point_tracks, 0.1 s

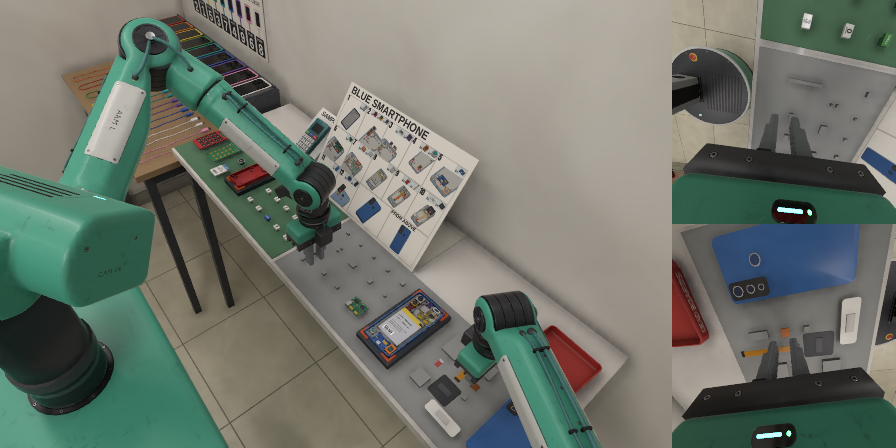R 264 282 849, 2 67 74, -79 47 -40, 18. L -48 72 1012, -2 70 71, 79 -43 44, 17. Base. Camera 839, 1 -70 -71
0: (490.0, 342.2, 0.760)
1: (481.8, 366.7, 0.856)
2: (468.6, 378.7, 0.841)
10: (312.8, 217.4, 0.926)
11: (320.5, 251.4, 1.020)
12: (307.1, 259.2, 1.004)
base: (0.000, 0.000, 0.000)

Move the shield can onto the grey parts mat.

0: (481.3, 323.8, 0.768)
1: (474.2, 350.1, 0.864)
2: (461.0, 361.7, 0.849)
10: (312.8, 217.3, 0.927)
11: (320.5, 251.4, 1.020)
12: (307.1, 259.1, 1.004)
